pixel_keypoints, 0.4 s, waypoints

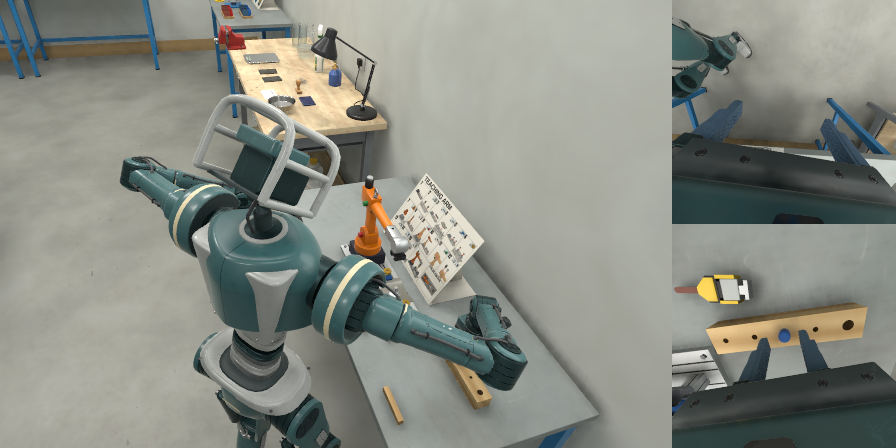R 384 385 1341, -4 78 63, 38 59 -71, 41. L -297 75 1537, -4 78 62, -17 -62 77, 110. Base. Camera 1956, 5 -78 -62

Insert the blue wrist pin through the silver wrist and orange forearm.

R634663511620689510631714510 B500500500
